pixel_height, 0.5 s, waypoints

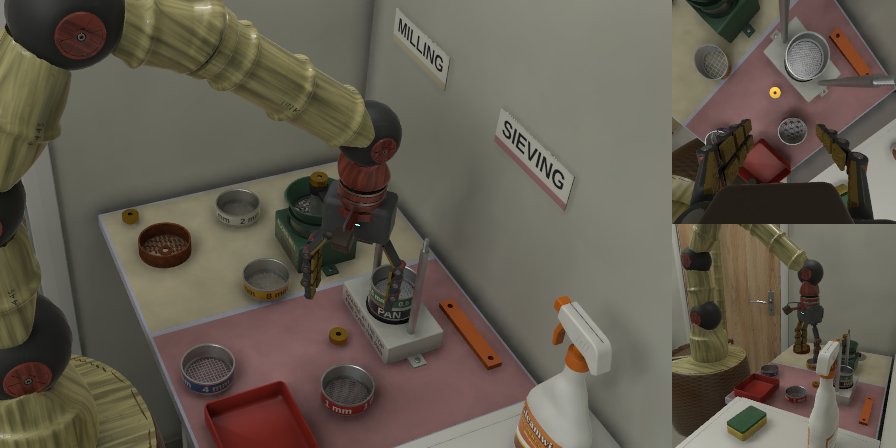R 82 926 958, -1 100 1, 96 1 -27, 100. Camera 1088, 4 64 77, 100 -7 0

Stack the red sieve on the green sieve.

R349358088499500500500
